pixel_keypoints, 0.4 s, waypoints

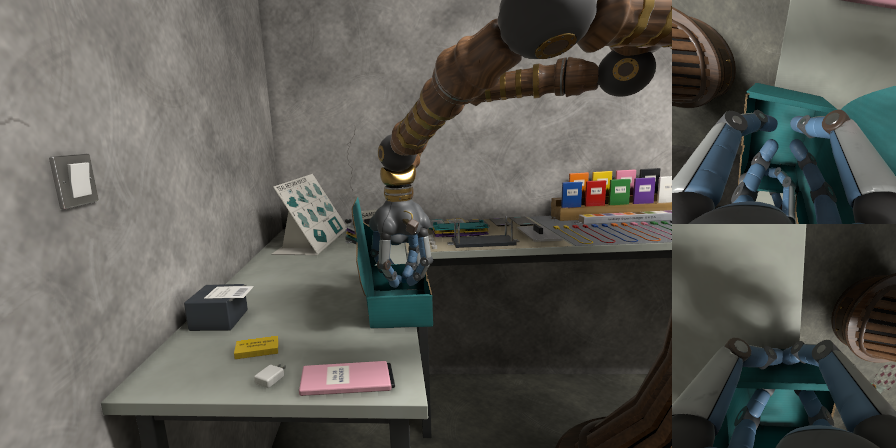R 178 147 1143, 6 97 23, 61 14 -78, 10, tips 0 -13 172, 10 -3 171, -4 17 170, -16 5 169. L 149 120 959, 6 97 23, -64 22 -74, 33, tips 0 27 178, 27 0 178, 0 -26 178, -26 0 178. Base. Camera 1236, -8 -97 -21

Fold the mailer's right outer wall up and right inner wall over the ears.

R563514508562575505567578512t500510494i482503487m505489494r509494495 L565505475566589464568575484t500501501i501500501m500498501r498500501 B500500500
